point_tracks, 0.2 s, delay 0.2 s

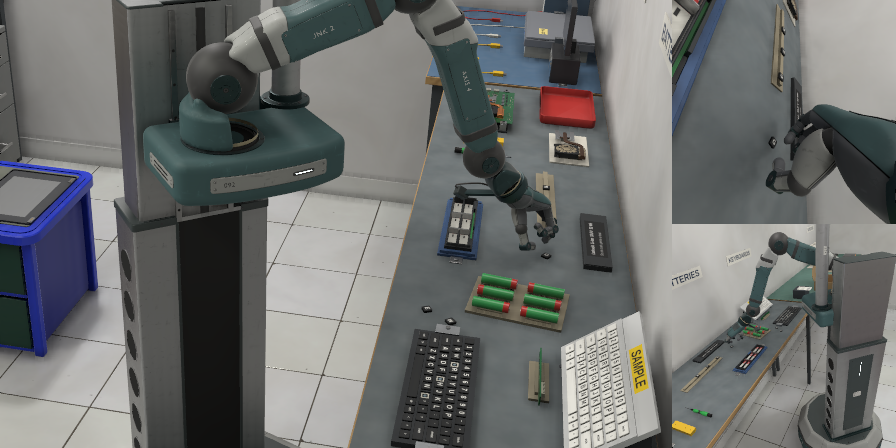R 392 46 1853, 24 96 15, 74 -28 61, 15, tips 17 26 107, 17 68 108, 7 44 74. Base. Camera 922, 4 -88 -47
0: (526.2, 186.8, 1.836)
1: (534.0, 249.9, 1.843)
2: (545.2, 244.5, 1.864)
3: (0.017, 0.026, 0.107)
4: (0.017, 0.068, 0.108)
5: (0.007, 0.044, 0.074)
base: (0.000, 0.000, 0.000)

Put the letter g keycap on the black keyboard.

0: (533.4, 189.6, 1.850)
1: (541.8, 252.2, 1.856)
2: (552.8, 246.6, 1.878)
3: (0.017, 0.026, 0.108)
4: (0.018, 0.068, 0.108)
